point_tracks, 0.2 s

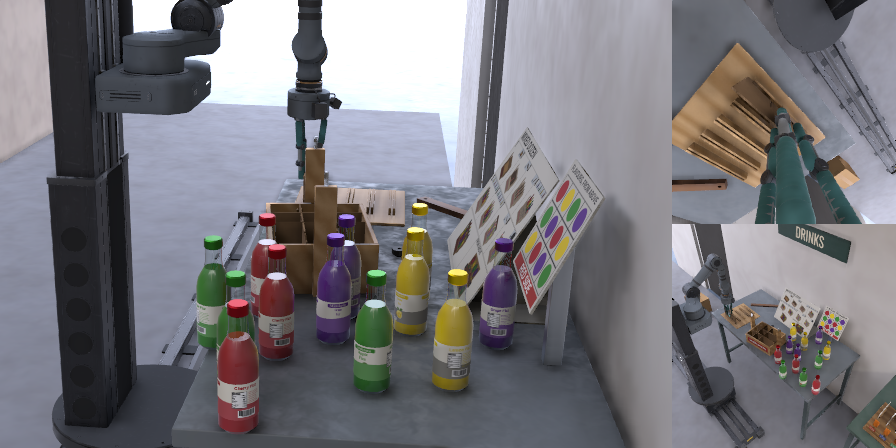R -71 -127 2252, -3 95 31, -100 -5 5, 28. Base. Camera 660, 3 -95 -31
0: (307.0, 122.1, 2.215)
1: (315.8, 171.1, 2.251)
2: (296.0, 170.1, 2.254)
base: (0.000, 0.000, 0.000)

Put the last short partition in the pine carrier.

0: (306.9, 122.0, 2.215)
1: (315.7, 171.0, 2.251)
2: (295.9, 170.0, 2.254)
